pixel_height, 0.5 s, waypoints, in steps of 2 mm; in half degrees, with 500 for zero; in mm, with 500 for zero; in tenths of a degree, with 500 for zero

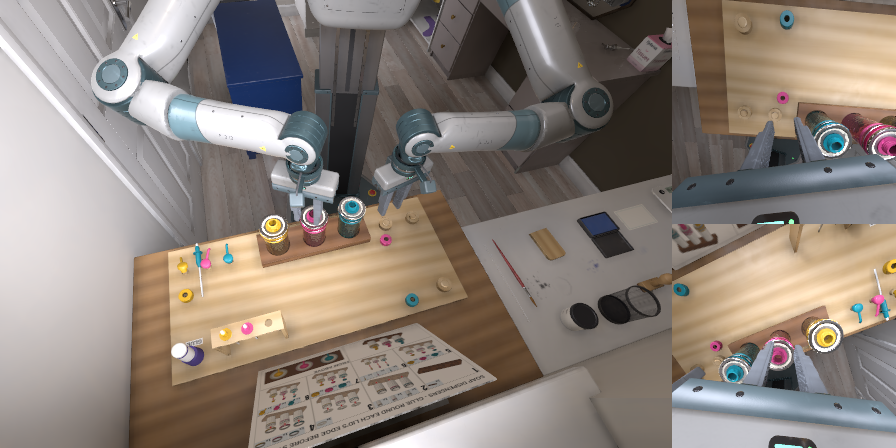R -35 638 380, 0 100 0, -97 0 25, 37. L 178 667 437, 0 100 1, -87 0 -49, 37. Base. Camera 1656, 5 87 49, 100 -5 0

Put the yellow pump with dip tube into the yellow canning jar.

R247288519500513500500 L389206494 B500500500
